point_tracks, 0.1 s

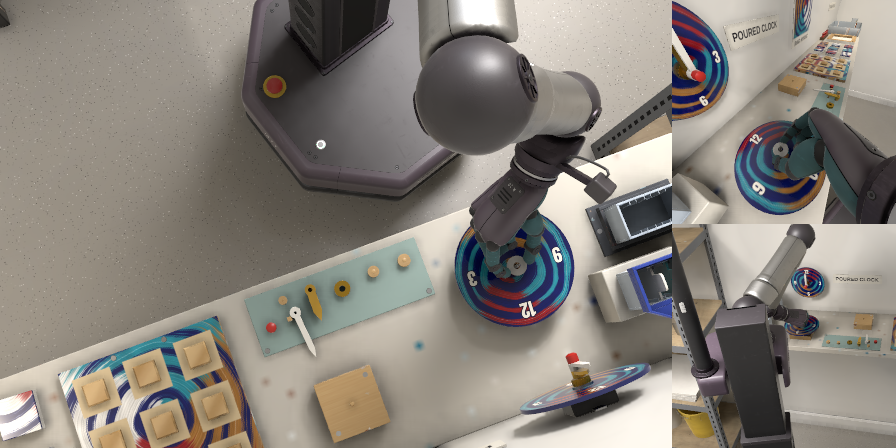R 237 50 1251, 29 60 75, -86 50 -7, 10, tips 15 30 124, 15 66 125, 6 44 67, -10 41 60, -21 41 54. Base. Camera 1320, 1 -13 -99
0: (501.6, 205.4, 1.161)
1: (525.7, 255.8, 1.252)
2: (506.5, 267.2, 1.250)
3: (0.015, 0.030, 0.124)
4: (0.015, 0.066, 0.125)
5: (0.006, 0.044, 0.067)
6: (-0.010, 0.041, 0.060)
7: (-0.021, 0.041, 0.054)
base: (0.000, 0.000, 0.000)

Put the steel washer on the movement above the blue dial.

0: (501.3, 205.7, 1.164)
1: (522.3, 257.8, 1.254)
2: (509.4, 265.5, 1.253)
3: (0.015, 0.035, 0.124)
4: (0.016, 0.062, 0.124)
